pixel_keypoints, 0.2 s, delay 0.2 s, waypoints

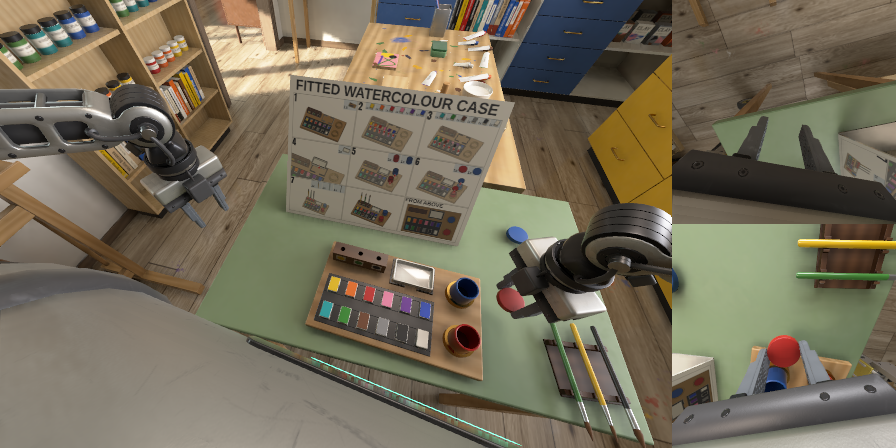R 314 132 441, 1 56 83, 12 82 -55, 42. L -249 -23 495, 0 56 83, 64 -64 43, 44. Base. Head 20 56. Camera 509, 0 -56 -83

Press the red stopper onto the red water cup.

R703601352651615384653663390 L344416500388467500361497500 B499500500 E499500
